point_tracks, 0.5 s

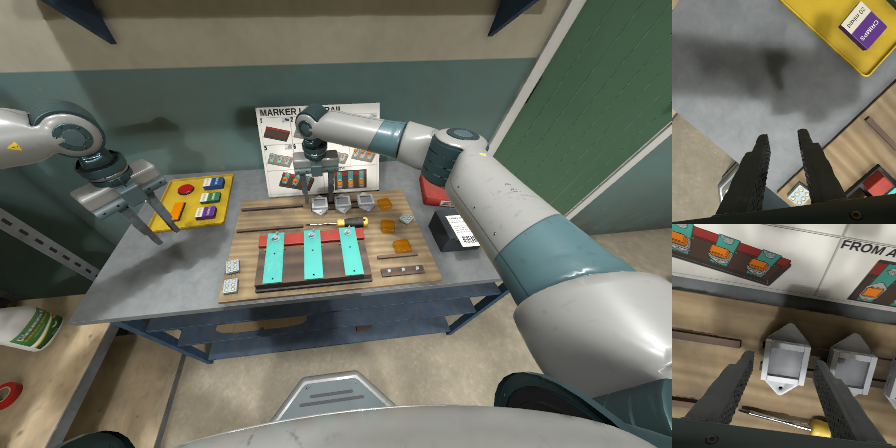R -59 -89 762, 0 65 76, 99 -9 8, 69. L -416 22 544, 0 66 75, 53 -64 56, 33. Base. Camera 574, 0 -66 -76
0: (315.5, 167.3, 0.671)
1: (304.7, 197.9, 0.759)
2: (330.7, 195.9, 0.766)
10: (129.6, 194.8, 0.454)
11: (173.9, 224.9, 0.559)
12: (153.0, 239.3, 0.529)
base: (0.000, 0.000, 0.000)

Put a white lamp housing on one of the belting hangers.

0: (316.8, 172.8, 0.686)
1: (305.9, 202.1, 0.774)
2: (331.4, 200.2, 0.781)
10: (129.7, 194.8, 0.453)
11: (173.9, 224.9, 0.559)
12: (153.1, 239.3, 0.529)
